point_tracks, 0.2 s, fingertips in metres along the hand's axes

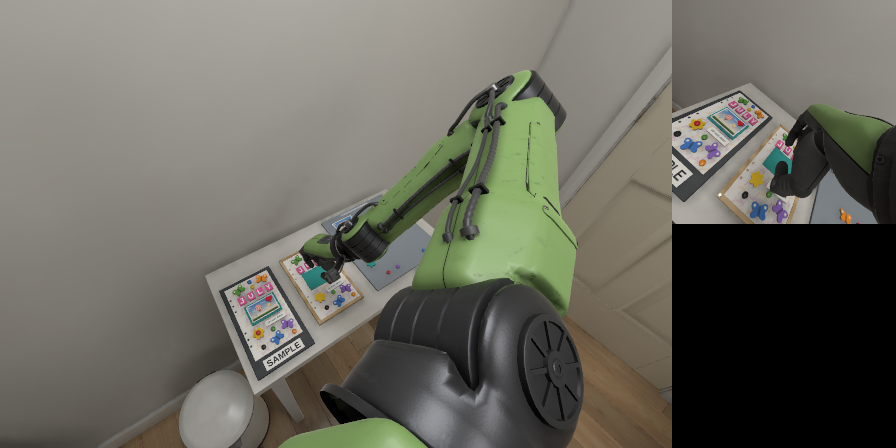R -43 117 691, -6 71 70, -72 -52 46, 15, tips 17 26 106, 17 68 108, 7 43 74, -10 40 66. Base. Head -51 48. Camera 719, 0 -67 -75
0: (317.9, 238.3, 0.606)
1: (322.2, 275.8, 0.683)
2: (312.2, 267.2, 0.699)
3 thumb: (0.017, 0.026, 0.106)
4 index: (0.017, 0.068, 0.108)
5 middle: (0.007, 0.043, 0.074)
6 ring: (-0.010, 0.040, 0.066)
base: (0.000, 0.000, 0.000)
head: (-0.893, 0.841)

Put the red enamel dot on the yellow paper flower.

0: (319.9, 236.8, 0.622)
1: (323.0, 274.8, 0.695)
2: (313.7, 267.5, 0.710)
3 thumb: (0.017, 0.028, 0.106)
4 index: (0.017, 0.065, 0.107)
5 middle: (0.007, 0.043, 0.073)
6 ring: (-0.010, 0.040, 0.065)
head: (-0.891, 0.841)
